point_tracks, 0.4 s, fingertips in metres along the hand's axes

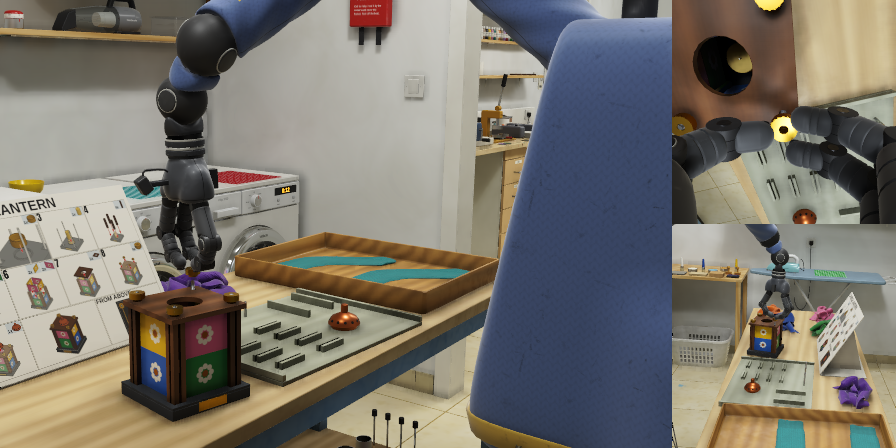R -226 69 1316, 3 98 21, -57 -16 80, 11, tips 0 -20 159, 15 14 160, -15 13 161. Camera 506, 2 -98 -19
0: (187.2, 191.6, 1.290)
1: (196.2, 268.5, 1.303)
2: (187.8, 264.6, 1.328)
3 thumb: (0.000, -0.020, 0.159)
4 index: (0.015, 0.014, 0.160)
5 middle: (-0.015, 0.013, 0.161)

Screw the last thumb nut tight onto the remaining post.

0: (187.1, 197.9, 1.292)
1: (194.7, 273.9, 1.309)
2: (189.2, 271.2, 1.325)
3 thumb: (0.000, -0.014, 0.156)
4 index: (0.015, 0.010, 0.158)
5 middle: (-0.015, 0.008, 0.158)
